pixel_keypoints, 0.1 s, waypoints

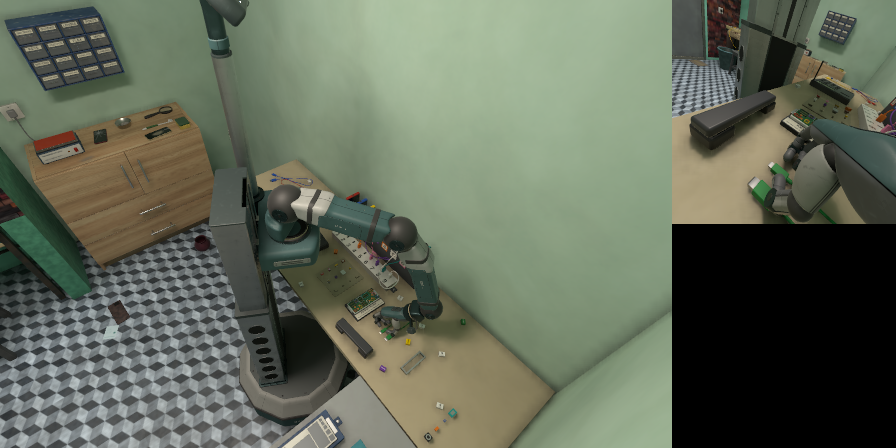R 179 403 1339, -24 83 50, -75 -49 45, 12, tips 18 28 106, 18 66 107, 6 43 74. Base. Camera 1249, 1 -69 -73

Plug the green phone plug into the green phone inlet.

R553619508546656508540649508t500499500i500499500m500500500 B500500500
